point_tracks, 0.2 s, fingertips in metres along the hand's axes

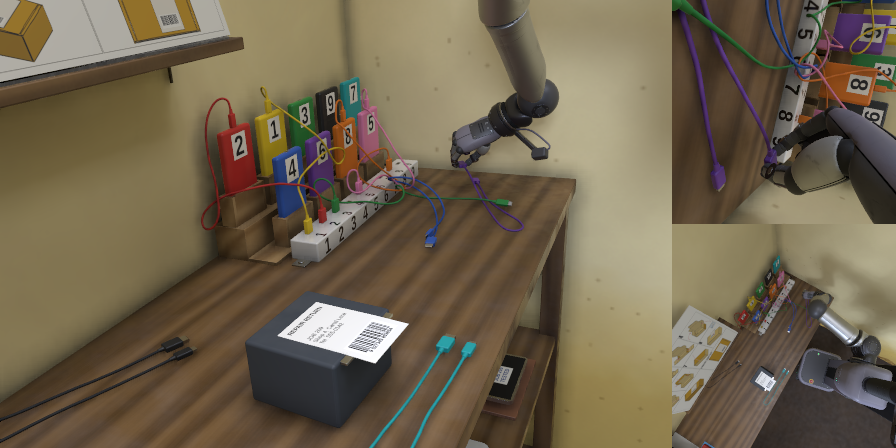R 252 -122 1226, -5 43 90, -99 13 -11, 4, tips 12 28 104, 13 52 105, 6 37 55, -9 35 49. Base. Camera 419, -8 -92 -38
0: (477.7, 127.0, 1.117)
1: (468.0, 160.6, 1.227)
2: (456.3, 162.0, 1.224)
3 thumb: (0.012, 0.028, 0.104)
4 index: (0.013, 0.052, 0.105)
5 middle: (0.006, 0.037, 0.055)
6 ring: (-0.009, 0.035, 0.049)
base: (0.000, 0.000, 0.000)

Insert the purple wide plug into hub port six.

0: (468.0, 105.8, 1.108)
1: (464.4, 146.2, 1.212)
2: (454.2, 147.0, 1.212)
3 thumb: (0.013, 0.037, 0.102)
4 index: (0.014, 0.043, 0.103)
5 middle: (0.006, 0.038, 0.053)
6 ring: (-0.009, 0.036, 0.048)
